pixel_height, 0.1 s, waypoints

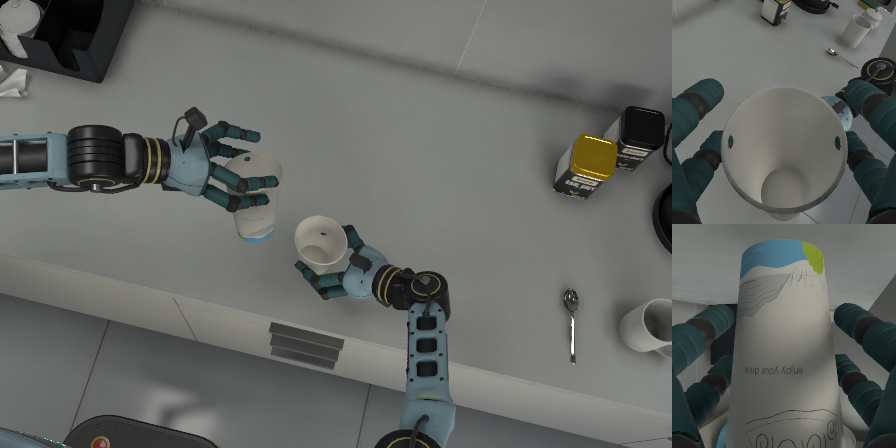R 55 1181 380, -74 48 47, -53 1 -85, 58, tips 19 -37 131, 19 37 131, -19 37 132, -19 -37 131. L -47 943 430, 88 44 16, 31 -29 -91, 71, tips 19 43 131, 19 -43 131, -19 -42 131, -19 43 131. Camera 1283, 7 94 35, 100 -7 0

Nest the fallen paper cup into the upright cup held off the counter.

R308253104500489500501t500500500i500500500m500493500r500507499 L285185346520526500499t500500500i500500500m500505500r500494500
